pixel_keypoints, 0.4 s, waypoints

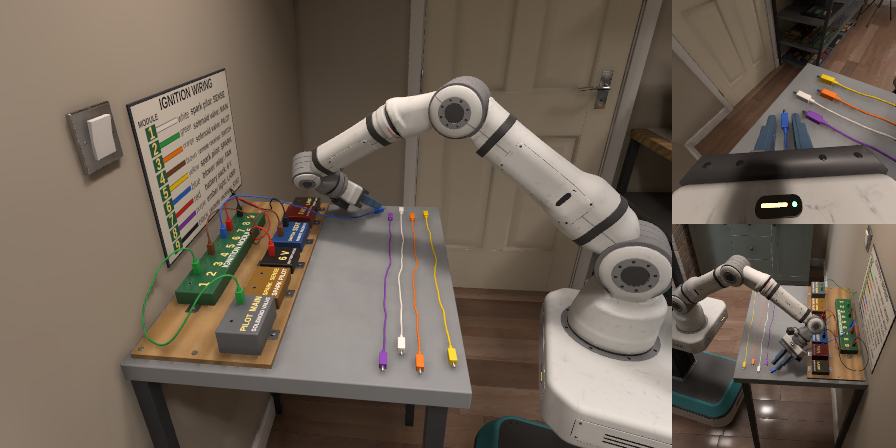R 97 -56 1124, 73 30 61, 50 37 -78, 22. Base. Camera 1350, -4 -89 -46

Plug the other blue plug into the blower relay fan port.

R507452512534471511543479512 B500500500
